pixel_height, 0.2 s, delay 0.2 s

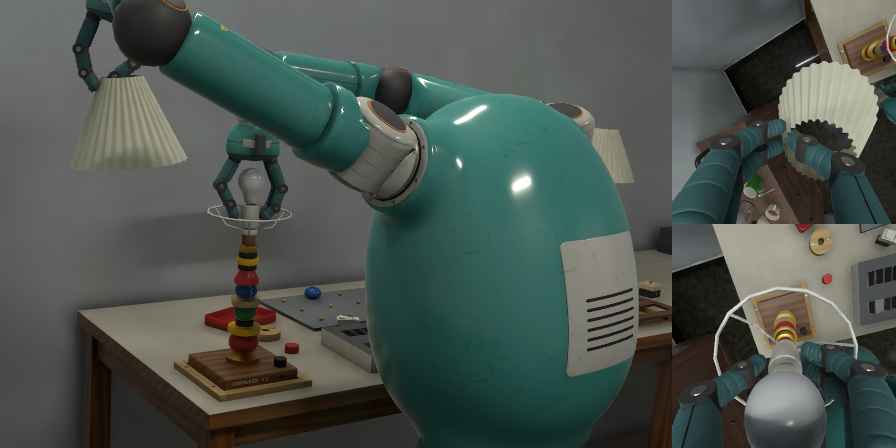R -124 309 1619, -1 100 0, 93 1 37, 35, tips 0 -27 145, 12 25 146, -12 25 147. L -336 99 1445, -21 98 -3, 97 22 9, 0, tips 0 9 145, 12 -6 147, -12 -6 147. Base. Camera 601, 1 19 98, 100 -7 0

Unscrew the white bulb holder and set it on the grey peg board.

R249210292499585500501t500499499i500501500m500501499 L099080502t500492496i500505498m500505498 B500500500
